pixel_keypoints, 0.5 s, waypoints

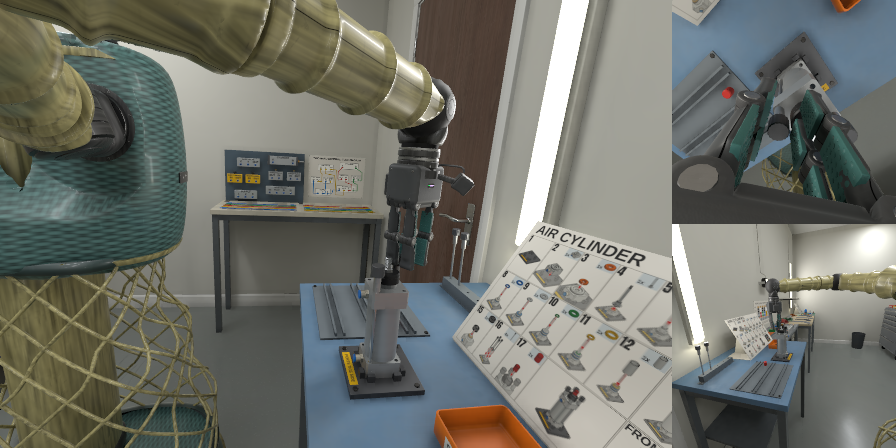R 119 50 515, -6 97 22, -73 11 -68, 26. Base. Camera 376, 6 -97 -22

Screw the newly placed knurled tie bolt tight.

R579435511574535524567546497 B500500500
